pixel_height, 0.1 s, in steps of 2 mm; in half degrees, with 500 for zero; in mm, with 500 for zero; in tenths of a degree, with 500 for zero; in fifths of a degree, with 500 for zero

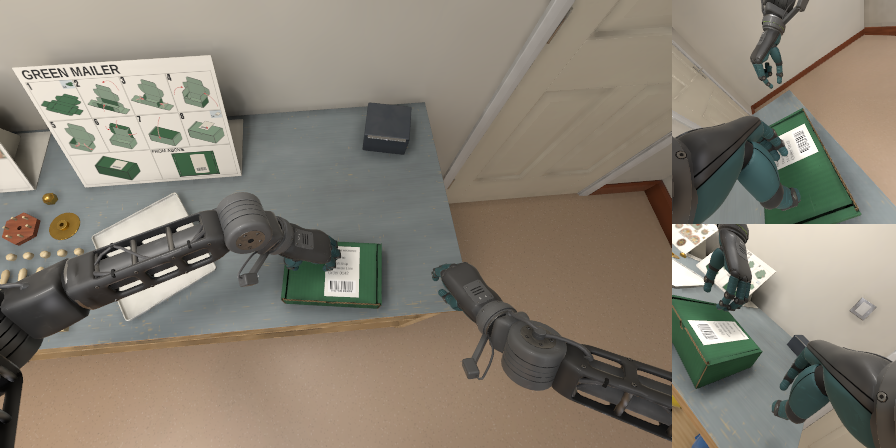R 214 675 128, -8 97 22, -37 -24 90, 8, tips 15 30 124, 15 63 125, 6 43 74, -10 40 66. L -53 675 169, -9 99 -5, -99 -9 -8, 50, tips 15 -15 124, 21 -79 125, 4 -81 126, -12 -80 121. Base. Head 0 69. Camera 1617, 0 93 36, 100 0 0

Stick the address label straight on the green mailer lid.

R439285471500500500501t500499500i500500500m500500500r500500500 L291266473506476494498t500499500i500501500m501503499r500500501 B500500500 E501500
